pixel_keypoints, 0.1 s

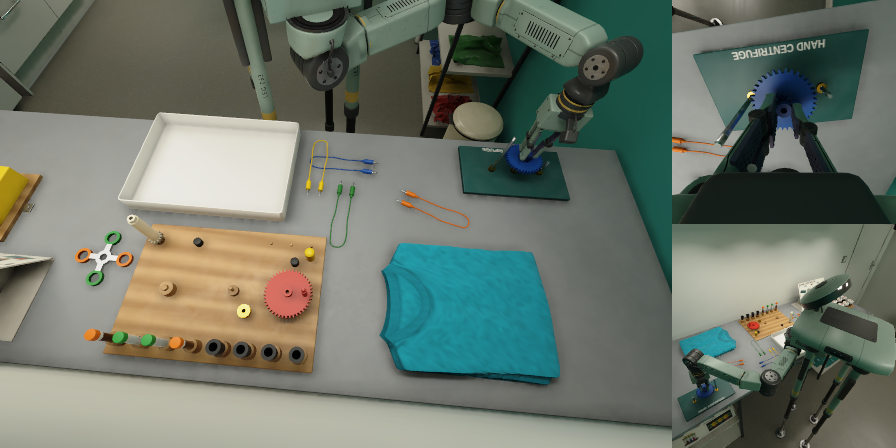R 492 -186 777, 0 44 90, 98 19 -9, 18. Base. Camera 720, 0 -44 -90

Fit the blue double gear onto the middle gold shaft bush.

R723338507688390505696392507 B500500500
